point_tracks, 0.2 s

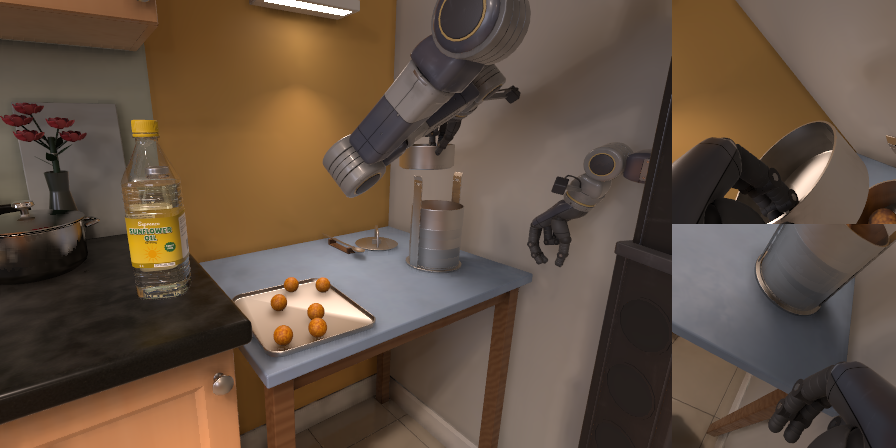R 478 78 848, 8 99 11, -41 -7 91, 25, tips 15 26 124, 23 67 125, 6 67 125, -10 40 66, -21 39 59. L 255 -186 946, -9 79 61, 19 61 -77, 0, tips 14 -42 123, 24 -53 125, 7 -54 125, -10 -43 55, -22 -42 51. Base. Camera 403, 0 -97 -26
0: (548.2, 204.6, 0.835)
1: (558.6, 259.7, 0.827)
2: (539.8, 256.6, 0.869)
3: (0.015, 0.026, 0.124)
4: (0.023, 0.067, 0.125)
5: (0.006, 0.067, 0.125)
6: (-0.010, 0.040, 0.066)
7: (-0.021, 0.039, 0.059)
10: (450.3, 100.8, 0.873)
11: (438.8, 150.1, 0.938)
12: (435.6, 146.3, 0.953)
13: (0.014, -0.042, 0.123)
14: (0.024, -0.053, 0.125)
15: (0.007, -0.054, 0.125)
16: (-0.010, -0.043, 0.055)
17: (-0.022, -0.042, 0.051)
base: (0.000, 0.000, 0.000)

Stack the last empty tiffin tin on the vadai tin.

0: (548.4, 204.6, 0.835)
1: (558.7, 259.7, 0.827)
2: (540.0, 256.5, 0.868)
4: (0.023, 0.067, 0.126)
5: (0.006, 0.068, 0.125)
6: (-0.010, 0.041, 0.065)
10: (463.8, 105.6, 0.887)
11: (451.8, 153.5, 0.954)
12: (448.7, 149.7, 0.970)
13: (0.025, -0.087, 0.090)
14: (0.016, -0.026, 0.110)
15: (0.004, -0.027, 0.105)
16: (-0.010, -0.044, 0.055)
17: (-0.021, -0.041, 0.051)
